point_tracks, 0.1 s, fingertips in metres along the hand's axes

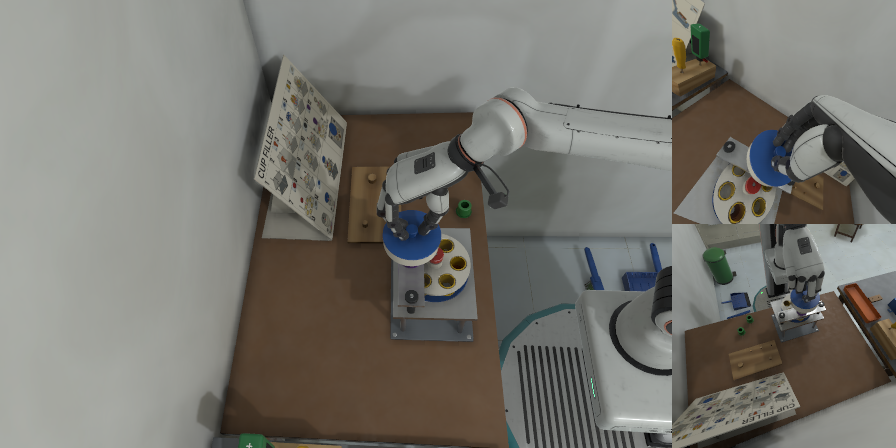R 148 6 1007, 8 58 81, -99 -2 11, 17, tips 21 45 177, 34 83 179, 8 84 178, -14 61 79, -31 60 72. Base. Camera 1173, -10 -54 -84
0: (414.2, 187.0, 0.910)
1: (420.8, 226.4, 1.005)
2: (401.6, 226.1, 1.009)
3 thumb: (0.021, 0.045, 0.177)
4 index: (0.034, 0.083, 0.179)
5 middle: (0.008, 0.084, 0.178)
6 ring: (-0.014, 0.061, 0.079)
7 little: (-0.031, 0.060, 0.072)
base: (0.000, 0.000, 0.000)

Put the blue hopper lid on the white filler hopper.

0: (414.2, 187.1, 0.910)
1: (421.9, 226.5, 1.005)
2: (400.5, 226.0, 1.009)
3 thumb: (0.021, 0.043, 0.177)
4 index: (0.034, 0.085, 0.179)
5 middle: (0.008, 0.087, 0.178)
6 ring: (-0.014, 0.062, 0.079)
